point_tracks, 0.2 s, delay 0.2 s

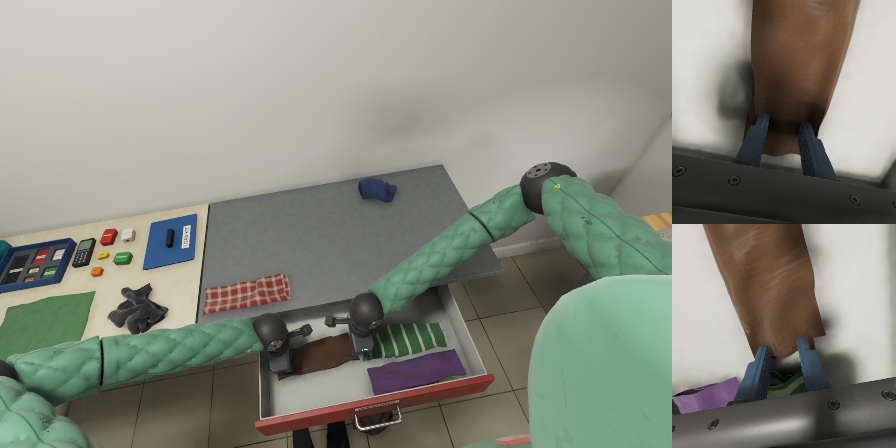R 55 356 1004, -11 68 73, -17 -73 66, 31. L -138 395 989, 12 65 75, 17 74 -66, 34. Base. Camera 1645, -7 -65 -75
0: (360.2, 326.0, 0.916)
1: (355.5, 353.3, 0.987)
2: (352.0, 336.5, 1.020)
10: (276.6, 344.5, 0.898)
11: (287.7, 369.7, 0.971)
12: (286.3, 351.1, 1.006)
base: (0.000, 0.000, 0.000)

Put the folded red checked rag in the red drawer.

0: (360.4, 326.4, 0.917)
1: (356.5, 358.8, 0.978)
2: (350.9, 331.8, 1.032)
10: (276.6, 344.6, 0.899)
11: (288.0, 373.3, 0.965)
12: (286.0, 347.8, 1.013)
